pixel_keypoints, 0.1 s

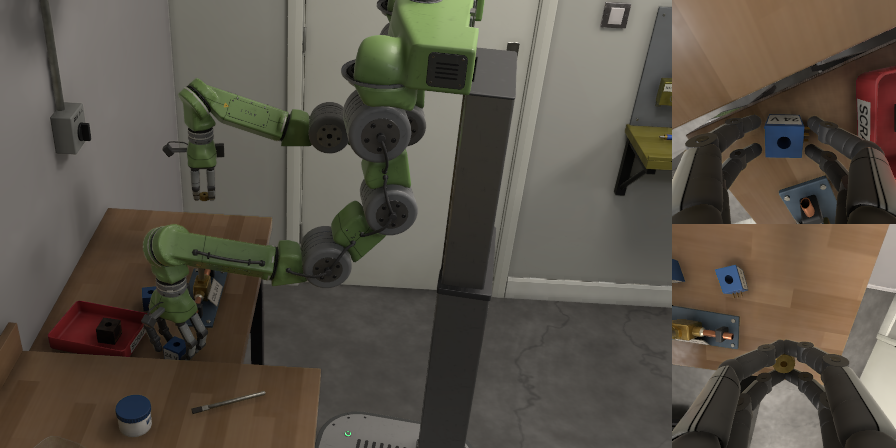R -323 -73 1997, -4 85 53, -14 -53 84, 0, tips 18 -4 145, 18 4 145, -18 6 147, -18 -5 147. L -333 256 1704, -4 85 53, -88 -28 38, 51, tips 18 33 146, 18 -33 146, -18 -34 146, -18 33 146. Base. Camera 1164, 4 -85 -53

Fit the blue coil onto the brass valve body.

R366389500t500504498i500494497m500490495r500511495 L337613500329674499353688501t500498500i500502500m500503500r500497500 B500500500
